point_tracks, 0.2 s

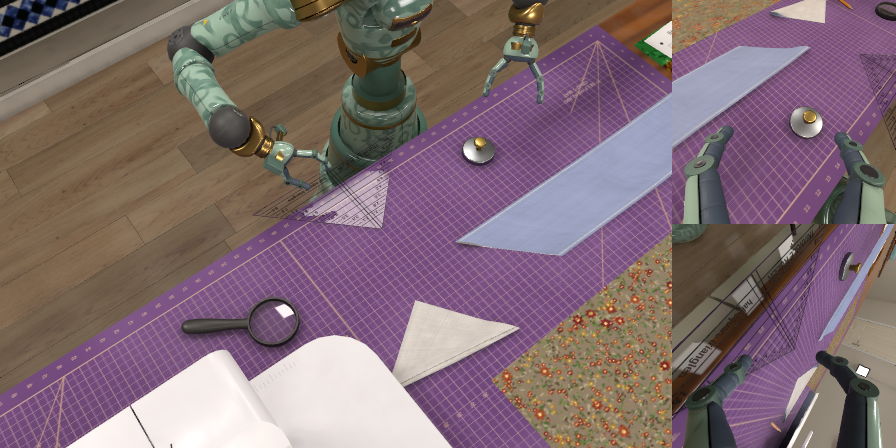R -34 -83 1232, 80 42 43, 60 -53 -60, 50, tips 0 -31 97, 0 30 97. L 304 -221 1234, -11 96 26, -98 -15 15, 80, tips 0 46 96, 0 -45 97. Camera 1072, -5 -51 -86
0: (255.9, 141.8, 1.181)
1: (303.4, 186.3, 1.253)
2: (327.3, 163.0, 1.211)
3: (0.000, -0.031, 0.097)
4: (0.000, 0.030, 0.097)
10: (524.7, 21.9, 1.204)
11: (482.9, 90.4, 1.242)
12: (542.0, 97.7, 1.227)
13: (0.000, 0.046, 0.096)
14: (0.000, -0.045, 0.097)

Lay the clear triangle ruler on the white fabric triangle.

0: (237.9, 141.8, 1.196)
1: (291.4, 180.5, 1.266)
2: (310.8, 159.0, 1.215)
4: (0.000, 0.031, 0.096)
10: (524.6, 21.9, 1.203)
11: (482.9, 90.4, 1.242)
12: (541.9, 97.7, 1.227)
13: (0.000, 0.045, 0.096)
